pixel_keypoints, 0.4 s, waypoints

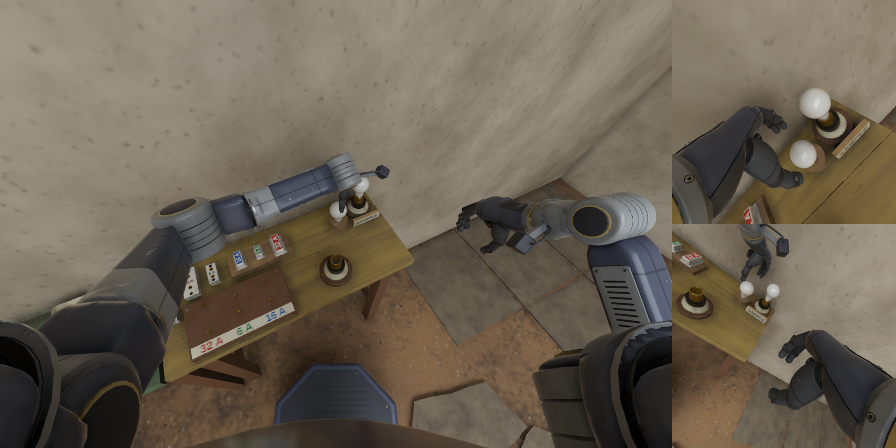R 308 29 579, 0 56 83, -42 -75 51, 50, tips 15 14 124, 24 79 125, 6 79 126, -10 40 66, -21 39 60. L 8 -81 778, 0 57 82, 17 81 -56, 74, tips 16 -2 124, 23 -91 126, 6 -92 125, -10 -40 66, -22 -39 59. Base. Head 0 55. Camera 737, 0 -56 -83

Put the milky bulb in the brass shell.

R665467500647534503627502497t500500500i500500500m500500500r500501499l501500499 L502418513504481510499443514t500500500i500499500m499500500r500500500l500500500 B500500500 E501500
